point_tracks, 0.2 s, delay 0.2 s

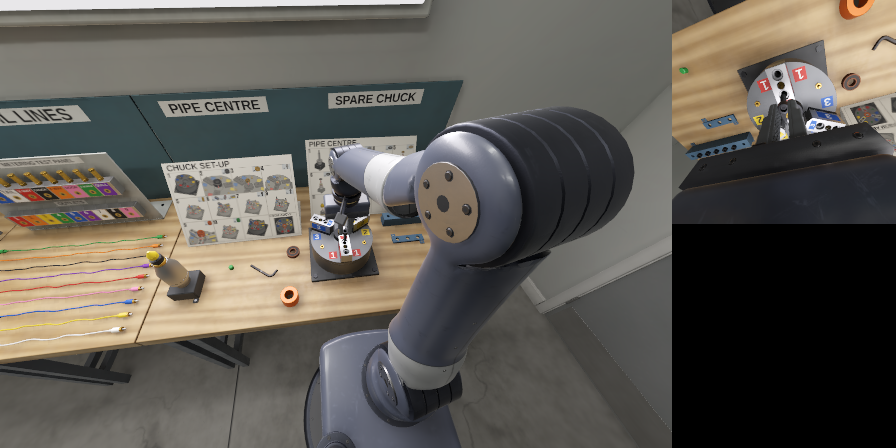R 26 16 640, 0 65 76, -99 9 -7, 14. Base. Head -5 50. Camera 699, 0 -64 -77
0: (345.6, 197.7, 0.549)
1: (350.0, 227.9, 0.641)
2: (338.3, 229.0, 0.639)
base: (0.000, 0.000, 0.000)
head: (-0.088, 0.874)

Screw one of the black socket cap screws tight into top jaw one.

0: (345.4, 198.2, 0.552)
1: (347.4, 228.4, 0.644)
2: (340.5, 229.1, 0.643)
